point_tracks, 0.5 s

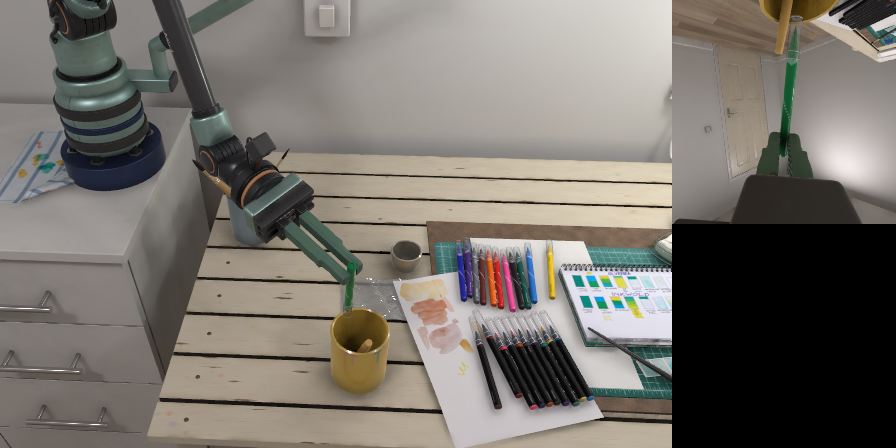R 12 51 667, 69 61 -39, 72 -58 38, 9. Camera 1462, 0 -75 -66
0: (277.4, 205.3, 0.714)
1: (336.4, 275.1, 0.662)
2: (354.2, 260.0, 0.673)

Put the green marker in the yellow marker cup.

0: (278.4, 218.8, 0.727)
1: (338.9, 286.1, 0.677)
2: (351.0, 275.6, 0.684)
